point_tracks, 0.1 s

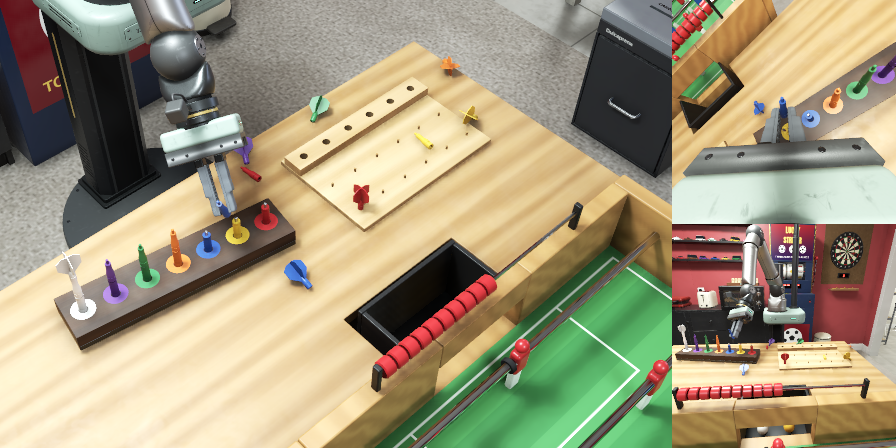R -160 -27 1355, 27 95 13, -96 26 8, 11. Base. Camera 1130, 1 -65 -76
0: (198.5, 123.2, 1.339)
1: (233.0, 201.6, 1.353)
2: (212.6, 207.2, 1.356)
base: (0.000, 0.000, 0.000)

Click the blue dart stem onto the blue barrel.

0: (187.3, 126.8, 1.362)
1: (213.1, 206.3, 1.357)
2: (199.3, 209.4, 1.355)
